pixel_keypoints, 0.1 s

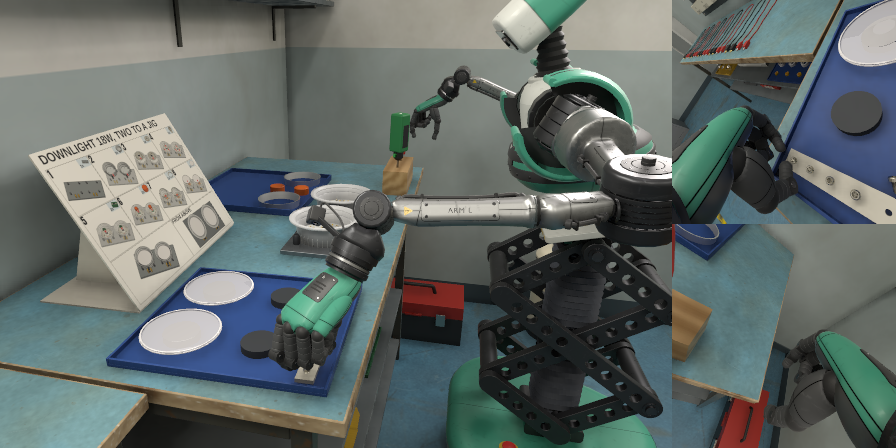R 293 -297 1682, -1 93 37, -92 -16 37, 35, tips 15 13 125, 15 81 125, 6 43 74, -10 40 66, -22 39 59. L -38 189 678, 0 93 36, 76 -24 60, 5, tips 17 -32 106, 18 -61 108, 7 -44 74, -10 -40 66, -21 -39 60. Base. Camera 1229, 0 -93 -36

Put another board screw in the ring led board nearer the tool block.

R589311500595367499577365501t501499500i501499500m500500500r500501499l500500500 L467603509479712510461727507t500500500i500500500m500500500r500499499l500500500
